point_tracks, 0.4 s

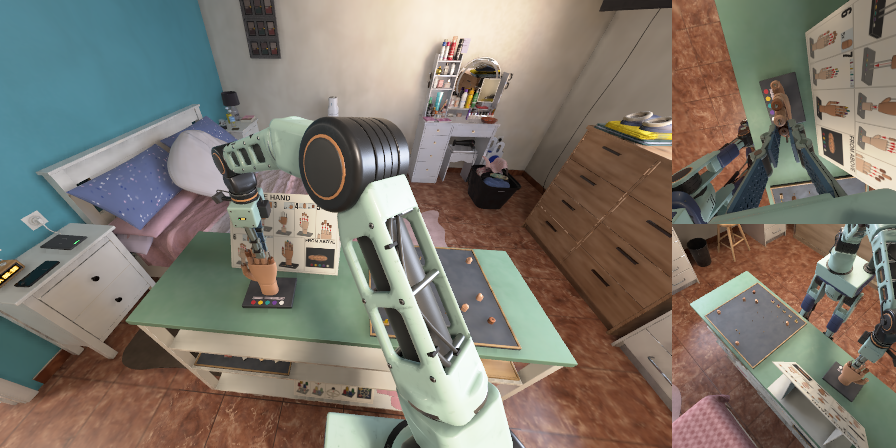R -220 74 674, 0 77 64, 0 -64 77, 16. Base. Camera 1543, 0 -76 -65
0: (250.3, 216.0, 0.597)
1: (258.3, 252.7, 0.661)
2: (261.4, 243.8, 0.688)
base: (0.000, 0.000, 0.000)

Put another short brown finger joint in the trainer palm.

0: (250.6, 216.6, 0.598)
1: (257.9, 255.0, 0.656)
2: (262.2, 242.5, 0.694)
